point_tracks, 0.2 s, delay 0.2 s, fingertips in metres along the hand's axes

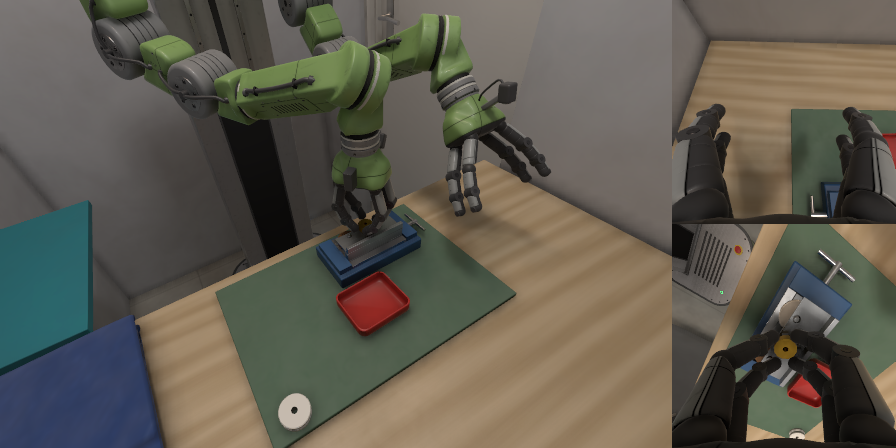R 52 -6 616, 9 74 66, 89 23 -39, 11, tips 18 -12 146, 18 15 146, -18 12 147, -18 -11 147. L 261 -56 529, 42 91 -1, -87 39 -31, 126, tips 18 74 147, 18 -74 147, -18 -74 147, -18 74 147. Base. Camera 494, -9 -74 -66
0: (360.3, 163.2, 0.536)
1: (355.4, 217.7, 0.622)
2: (371.2, 221.5, 0.609)
3 thumb: (0.018, -0.012, 0.146)
4 index: (0.018, 0.015, 0.146)
5 middle: (-0.018, 0.012, 0.147)
6 ring: (-0.018, -0.011, 0.147)
10: (468.5, 118.3, 0.530)
11: (466.1, 204.5, 0.506)
12: (532.0, 171.3, 0.552)
13 thumb: (0.018, 0.074, 0.147)
14 index: (0.018, -0.074, 0.147)
15 middle: (-0.018, -0.074, 0.147)
16 ring: (-0.018, 0.074, 0.147)
base: (0.000, 0.000, 0.000)

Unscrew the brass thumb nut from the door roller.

0: (361.2, 165.7, 0.539)
1: (357.1, 219.1, 0.625)
2: (370.6, 223.8, 0.612)
3 thumb: (0.018, -0.012, 0.147)
5 middle: (-0.018, 0.004, 0.147)
6 ring: (-0.018, -0.005, 0.146)
10: (468.8, 118.2, 0.530)
11: (466.3, 204.6, 0.506)
12: (532.3, 171.3, 0.551)
